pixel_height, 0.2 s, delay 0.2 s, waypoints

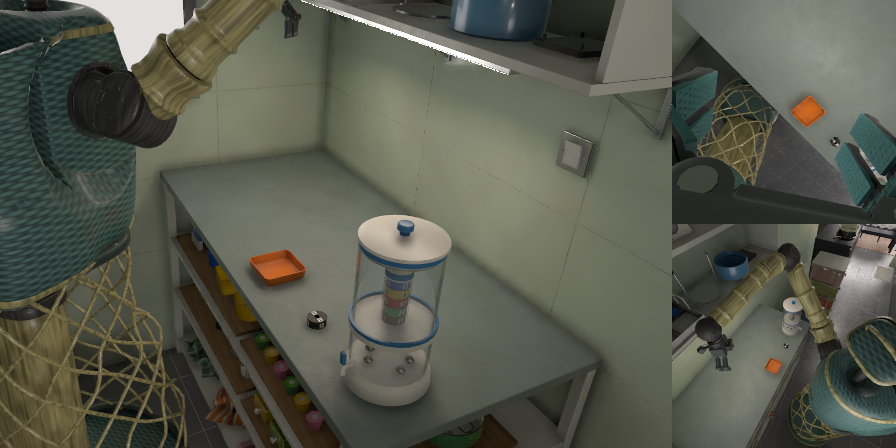R -152 312 1645, 0 100 0, 87 0 -50, 112. Base. Camera 884, 3 47 88, 100 -7 0

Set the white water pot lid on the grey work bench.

R270032573500500500500 B500500427
